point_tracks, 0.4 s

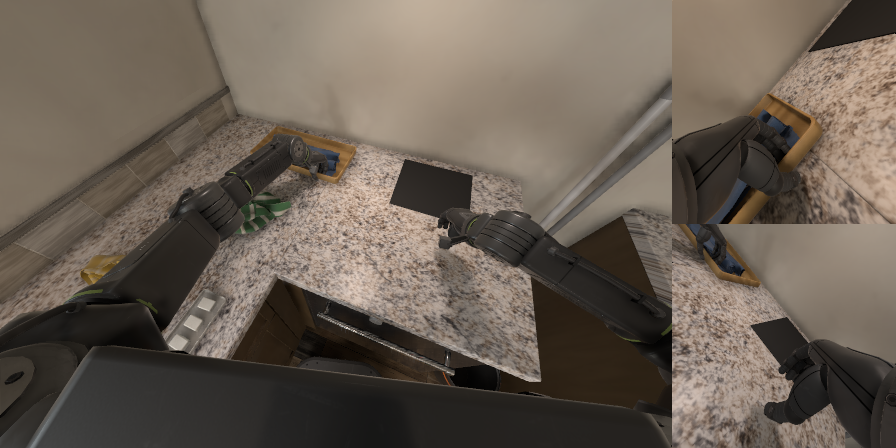R 266 26 552, 1 50 87, 10 -86 50, 39, tips 12 14 105, 18 66 105, 3 65 105, -10 66 102, -23 68 92. L -57 -172 790, 3 54 84, -58 69 -43, 23, tips 13 -22 104, 17 -58 105, 4 -57 105, -10 -58 102, -23 -60 92. Base. Head 6 54. Camera 1482, 0 -58 -81
0: (467.6, 205.9, 0.448)
1: (444.9, 244.5, 0.537)
2: (441.5, 223.2, 0.567)
3: (0.012, 0.014, 0.105)
4: (0.018, 0.066, 0.105)
5: (0.003, 0.065, 0.105)
6: (-0.010, 0.066, 0.102)
7: (-0.023, 0.068, 0.092)
10: (315.2, 146.0, 0.690)
11: (314.9, 178.0, 0.781)
12: (322.5, 170.7, 0.800)
13: (0.013, -0.022, 0.104)
14: (0.017, -0.058, 0.105)
15: (0.004, -0.057, 0.105)
16: (-0.010, -0.058, 0.102)
17: (-0.023, -0.060, 0.092)
base: (0.000, 0.000, 0.000)
head: (0.100, 0.948)

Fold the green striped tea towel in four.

0: (467.6, 206.0, 0.448)
1: (444.9, 244.6, 0.537)
2: (441.4, 223.1, 0.567)
3: (0.012, 0.013, 0.105)
5: (0.003, 0.066, 0.105)
10: (314.0, 139.9, 0.667)
11: (314.1, 173.3, 0.759)
12: (322.0, 165.1, 0.778)
13: (0.013, -0.020, 0.104)
14: (0.018, -0.059, 0.105)
15: (0.003, -0.058, 0.105)
16: (-0.010, -0.059, 0.103)
17: (-0.023, -0.061, 0.092)
